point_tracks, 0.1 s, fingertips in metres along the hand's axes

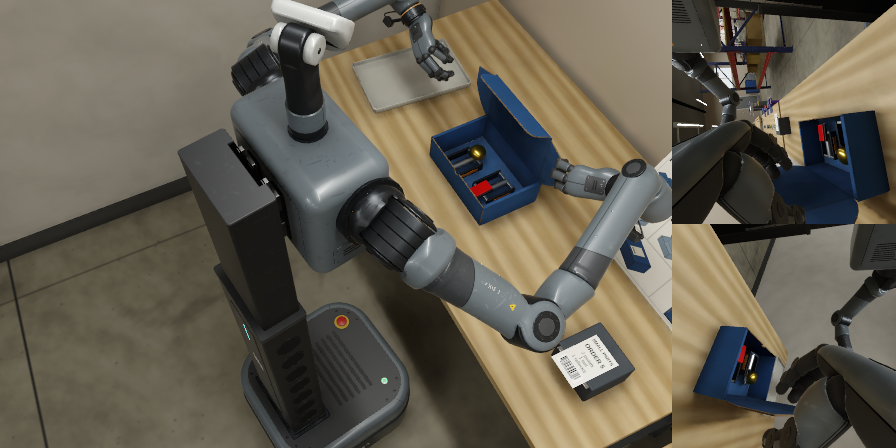R 526 -101 1450, 17 -29 94, -98 -13 13, 40, tips 17 18 123, 26 75 125, 6 75 124, -15 76 121. L 277 -393 1649, 80 45 40, 19 -82 54, 40, tips 17 -18 124, 26 -75 125, 6 -75 124, -13 -40 67. Base. Camera 2219, -5 -54 -84
0: (585.1, 190.6, 1.337)
1: (589.0, 178.8, 1.446)
2: (560.8, 175.5, 1.454)
3 thumb: (0.017, 0.018, 0.123)
4 index: (0.026, 0.075, 0.125)
5 middle: (0.006, 0.075, 0.124)
6 ring: (-0.015, 0.076, 0.121)
10: (409.8, 38.7, 1.601)
11: (447.1, 57.2, 1.666)
12: (444.8, 74.0, 1.633)
13 thumb: (0.017, -0.018, 0.124)
14 index: (0.026, -0.075, 0.125)
15 middle: (0.006, -0.075, 0.124)
16 ring: (-0.013, -0.040, 0.067)
base: (0.000, 0.000, 0.000)

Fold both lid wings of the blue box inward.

0: (575.2, 190.7, 1.350)
1: (582.4, 179.6, 1.457)
2: (554.4, 175.2, 1.467)
4 index: (0.026, 0.074, 0.125)
6 ring: (-0.016, 0.075, 0.121)
10: (417.8, 37.7, 1.612)
11: (455.0, 57.5, 1.674)
12: (451.5, 74.2, 1.642)
16 ring: (-0.013, -0.041, 0.066)
base: (0.000, 0.000, 0.001)
